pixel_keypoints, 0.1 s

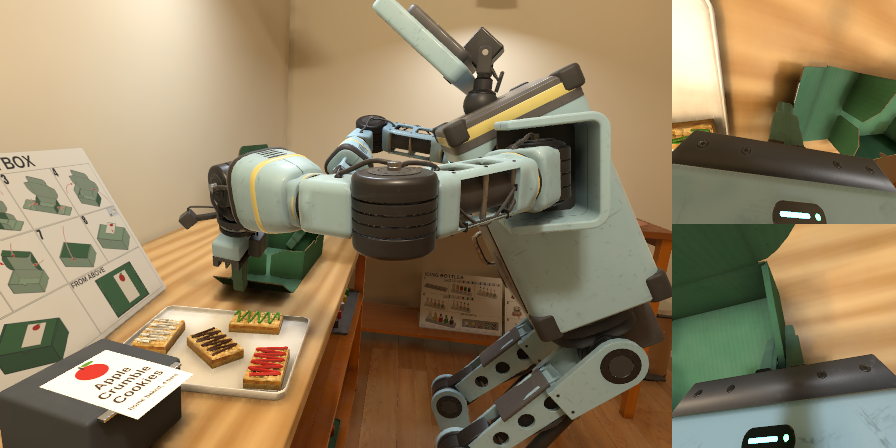R -115 49 1153, -63 73 27, 17 -21 96, 6. L -177 109 808, -9 85 52, 21 -50 84, 0. Base. Camera 326, 5 -98 -22

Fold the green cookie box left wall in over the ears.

R484480501454531497457526504 L405497510409570515405580516 B500500500
